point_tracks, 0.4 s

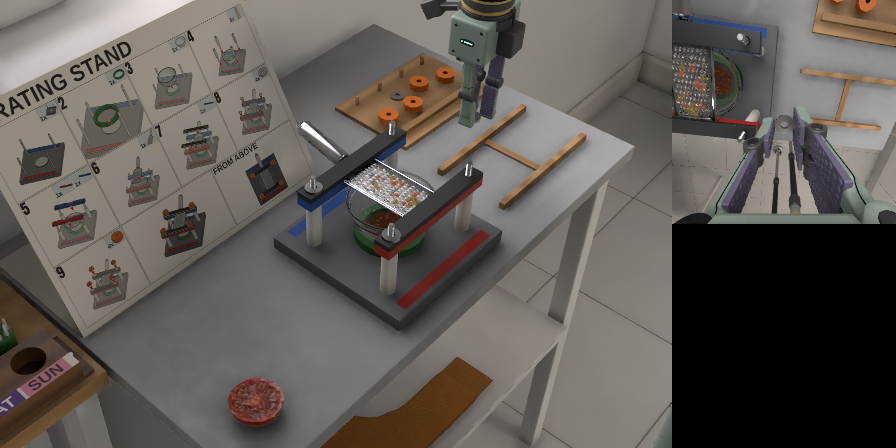R 180 -152 1206, 0 72 69, 58 -56 59, 21. Base. Camera 882, 0 -73 -68
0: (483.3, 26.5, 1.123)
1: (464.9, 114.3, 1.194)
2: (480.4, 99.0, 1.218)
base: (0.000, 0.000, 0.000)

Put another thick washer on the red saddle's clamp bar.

0: (482.3, 65.9, 1.083)
1: (463.7, 154.5, 1.153)
2: (478.9, 138.9, 1.176)
